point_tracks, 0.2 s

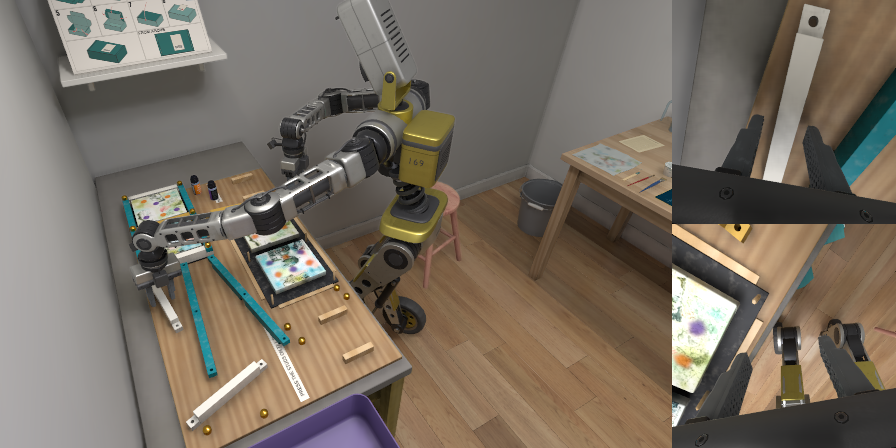R -132 -129 1469, 1 77 63, 30 -61 74, 66. L -467 198 1178, -7 81 58, 80 -30 52, 40. Base. Camera 944, -1 -77 -63
0: (292.8, 153.0, 1.392)
1: (290.6, 191.4, 1.437)
2: (300.1, 177.5, 1.500)
10: (153.7, 262.9, 1.109)
11: (172.4, 292.5, 1.194)
12: (149.9, 301.2, 1.163)
base: (0.000, 0.000, 0.000)

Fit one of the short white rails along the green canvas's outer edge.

10: (153.7, 262.9, 1.109)
11: (165.0, 295.3, 1.183)
12: (157.5, 298.2, 1.173)
